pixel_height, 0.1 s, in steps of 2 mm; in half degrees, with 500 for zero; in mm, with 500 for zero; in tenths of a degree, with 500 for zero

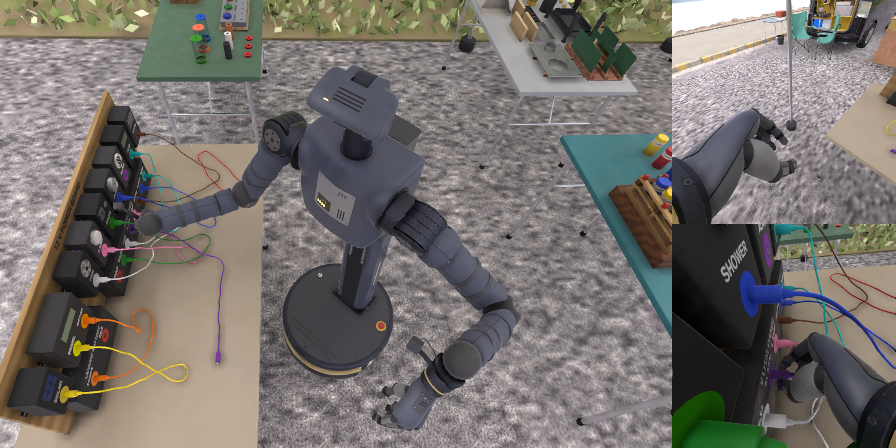R -632 1203 779, -63 77 -7, 12 19 97, 0, tips 10 38 123, 17 60 126, 7 45 63, -10 43 56, -22 42 51. L 151 942 167, -49 85 19, 36 0 93, 14, tips 15 -26 125, 15 -67 125, 7 -43 74, -10 -40 66, -21 -39 60. Base. Camera 2057, 5 82 56, 100 -6 0

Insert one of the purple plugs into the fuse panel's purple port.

R132228427500499501500t507519492i503473488m500500500r500500500l500500500 L377404557500500500499t500500500i500500500m500500500r500500500l501500499 B500500500
